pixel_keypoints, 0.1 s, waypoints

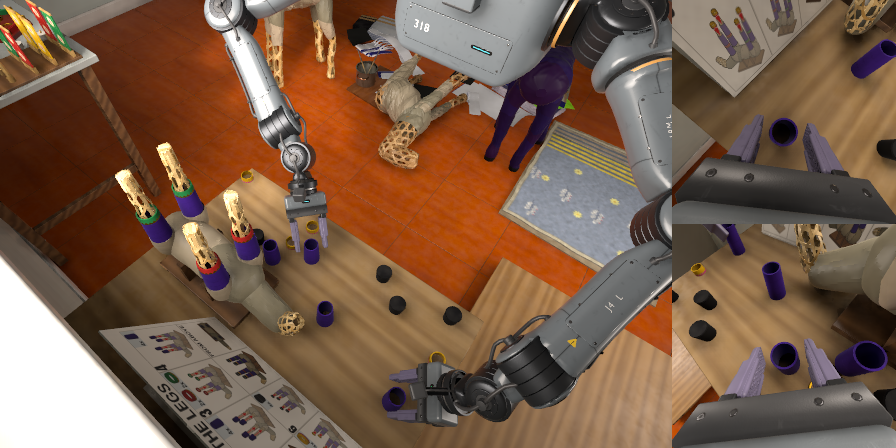R -60 48 901, 12 97 20, -98 15 -14, 56. L 118 332 717, -60 38 71, 14 -82 56, 56. Base. Camera 838, 3 -56 -83

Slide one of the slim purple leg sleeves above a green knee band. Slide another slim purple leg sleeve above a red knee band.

R467455498485526498463531501 L610749500561734491559778509 B500500500
